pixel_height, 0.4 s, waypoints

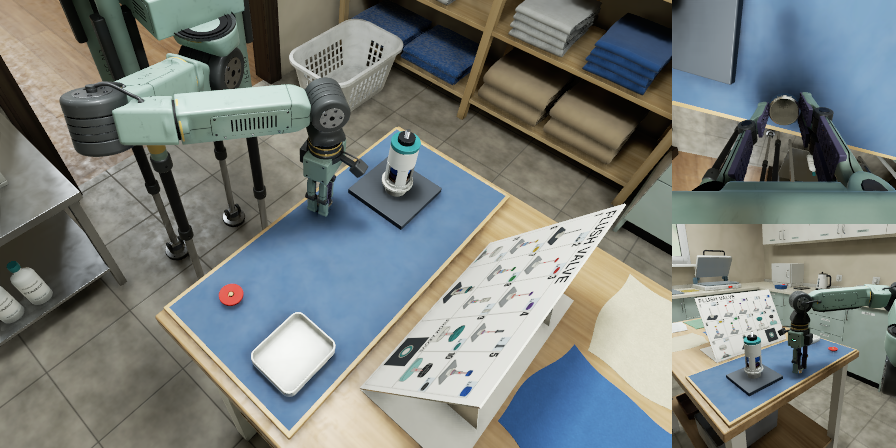R 8 759 639, 0 100 0, -43 0 -90, 38. Base. Camera 804, 4 80 60, 100 -5 0

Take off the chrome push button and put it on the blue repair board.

R322201034500502501491 B500500500
